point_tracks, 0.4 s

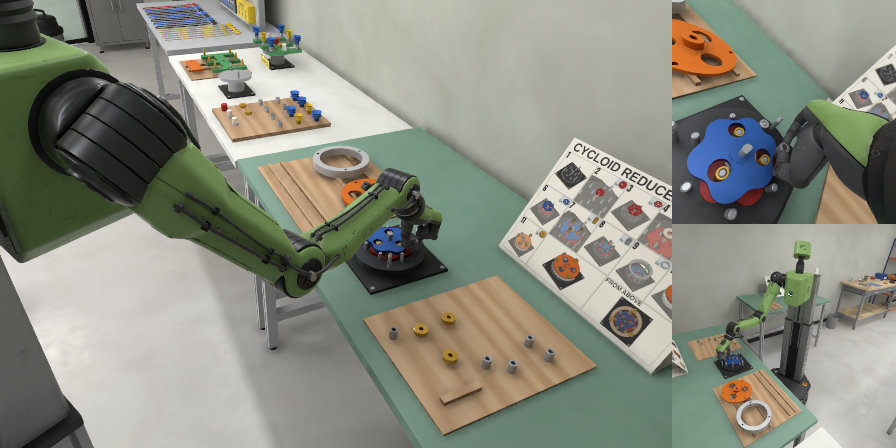R 182 48 1144, -2 83 56, 75 -36 56, 4, tips 18 33 107, 18 59 109, 7 45 64, -10 42 57. Base. Camera 1570, 2 -83 -56
0: (421.2, 199.1, 1.077)
1: (411.4, 246.1, 1.137)
2: (418.4, 242.0, 1.151)
3: (0.018, 0.033, 0.107)
4: (0.018, 0.059, 0.109)
5: (0.007, 0.045, 0.064)
6: (-0.010, 0.042, 0.057)
base: (0.000, 0.000, 0.000)

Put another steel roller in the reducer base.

0: (421.0, 199.2, 1.077)
1: (410.1, 246.8, 1.135)
2: (419.3, 241.5, 1.153)
3: (0.018, 0.028, 0.107)
4: (0.018, 0.065, 0.108)
6: (-0.010, 0.042, 0.058)
